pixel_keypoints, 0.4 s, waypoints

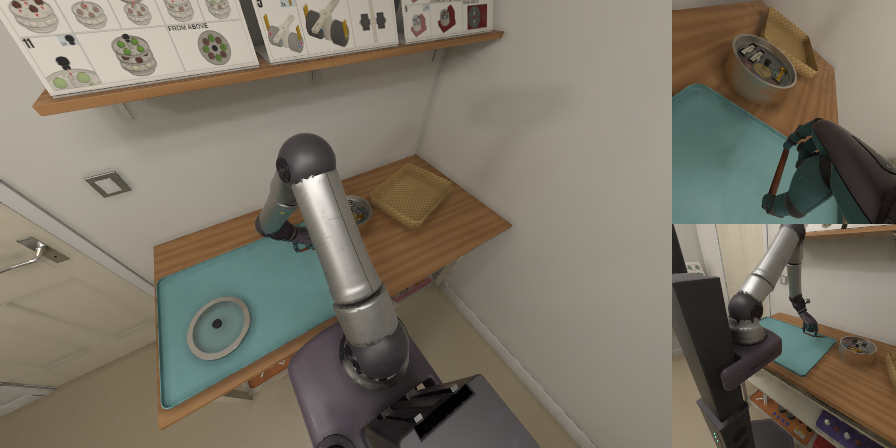R -110 87 878, 0 64 77, 91 -32 28, 45, tips 16 5 124, 15 86 125, 6 44 66, -10 42 59, -21 41 53. Base. Camera 1705, 0 -64 -77

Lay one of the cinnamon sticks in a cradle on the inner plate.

R495456603490491597501485591t500506500i500494500m500500500r500500500l500500500
